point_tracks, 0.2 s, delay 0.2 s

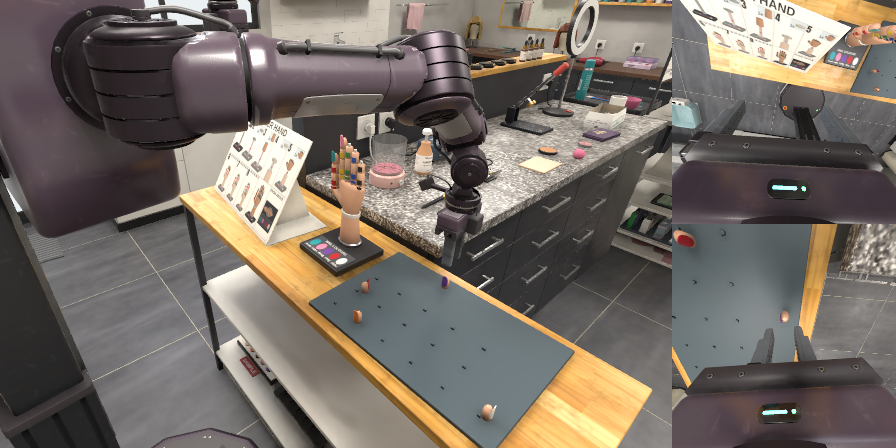R 252 70 872, -1 87 50, 65 -37 66, 29. L -245 -361 928, -1 86 51, 71 36 -61, 110. Base. Camera 1437, 1 -86 -51
0: (459.9, 206.4, 0.812)
1: (445.3, 260.1, 0.856)
2: (455.7, 250.5, 0.888)
10: (222.4, 8.3, 0.867)
11: (245.4, 70.7, 0.889)
12: (214.5, 63.6, 0.967)
base: (0.000, 0.000, 0.000)

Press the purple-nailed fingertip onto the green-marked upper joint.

0: (458.2, 212.7, 0.820)
1: (444.0, 265.5, 0.864)
2: (454.4, 255.8, 0.896)
10: (222.1, 8.3, 0.868)
11: (245.1, 70.7, 0.889)
12: (214.3, 63.6, 0.968)
